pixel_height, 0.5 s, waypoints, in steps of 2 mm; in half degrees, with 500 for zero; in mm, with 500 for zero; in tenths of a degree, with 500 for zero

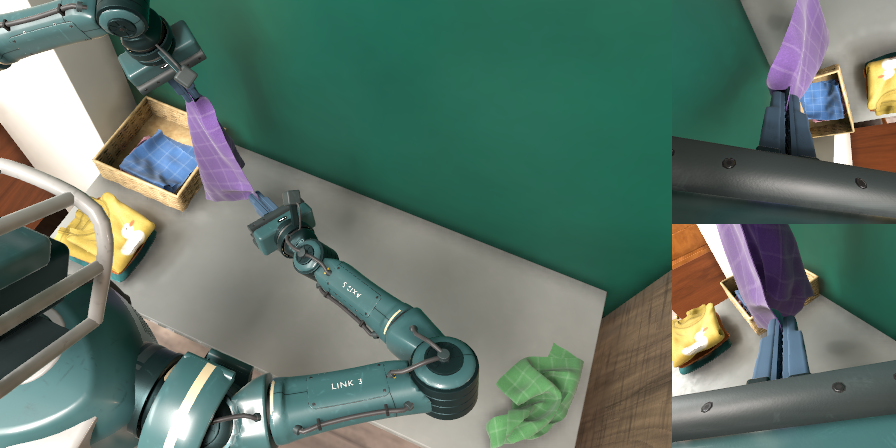R -109 906 549, -55 33 76, 81 -1 59, 2. L -209 696 624, 19 96 19, -85 26 -46, 2. Base. Camera 1911, 4 88 48, 100 -5 0

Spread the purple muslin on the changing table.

R256198502500500500498 L188091608500500500498
